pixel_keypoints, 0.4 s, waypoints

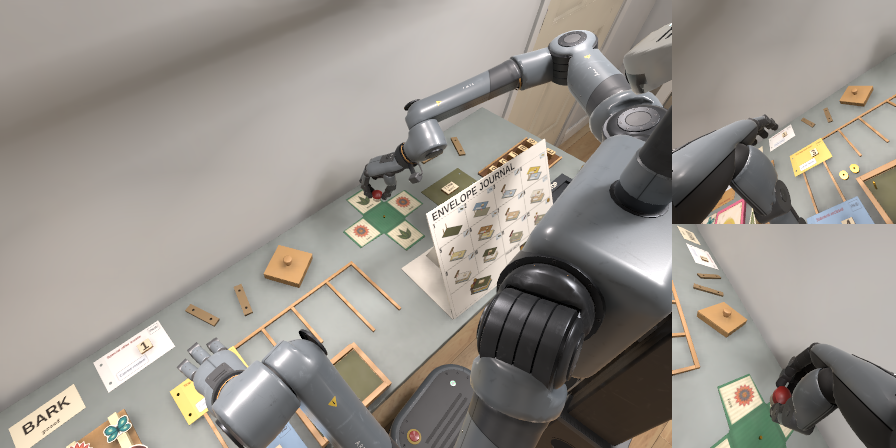R 112 -82 1137, 1 64 76, -94 -25 23, 20, tips 17 28 123, 25 65 124, 6 65 124, -14 42 56. L -151 261 660, 2 64 77, 74 51 -44, 96, tips 17 37 107, 32 -130 106, 6 -131 107, -20 -130 104. Base. Camera 964, -2 -64 -77

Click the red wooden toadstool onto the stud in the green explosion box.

R552422564553470560545466558t501511497i500494498m500494498r500500500 L386702500t500500501i500500500m500500500r500500500 B500500500
